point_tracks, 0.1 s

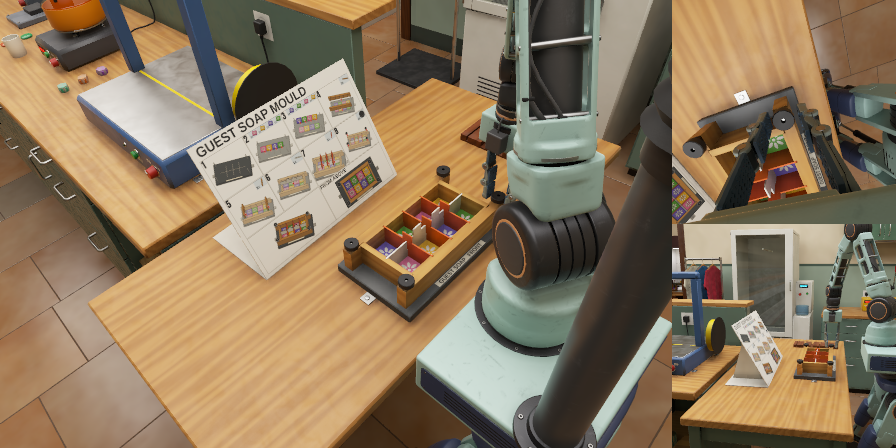R 329 -62 984, 9 71 69, 63 50 -60, 38. Base. Camera 774, -10 -70 -70
0: (507.6, 142.9, 0.901)
1: (486.7, 185.8, 1.002)
2: (510.9, 199.1, 0.967)
base: (0.000, 0.000, 0.000)

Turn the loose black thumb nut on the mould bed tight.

0: (507.6, 142.8, 0.901)
1: (483.5, 189.8, 0.993)
2: (513.7, 194.8, 0.975)
